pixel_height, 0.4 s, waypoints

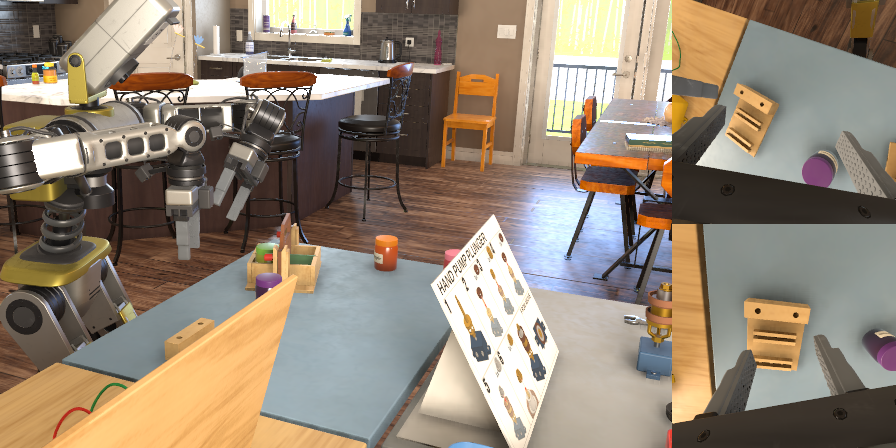R -258 432 1298, 0 100 0, 7 0 100, 58. L -216 401 1470, -38 82 -43, 14 51 85, 110. Base. Camera 629, 1 28 96, 100 -2 0

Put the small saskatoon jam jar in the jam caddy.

R188246197 L247214211514521454500 B500500500
